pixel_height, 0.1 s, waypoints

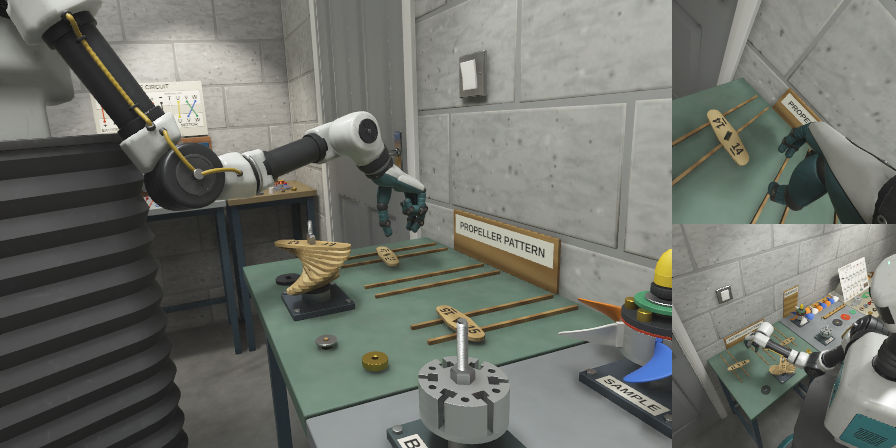R 117 221 887, 0 100 0, 87 0 50, 44, tips 15 17 124, 23 77 125, 6 76 125, -10 41 66, -21 40 59. Base. Camera 322, -2 22 97, 100 7 0

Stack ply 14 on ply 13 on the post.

R395235075500512500496t500505500i500500500m500498500r500500499l500500500 B500500500
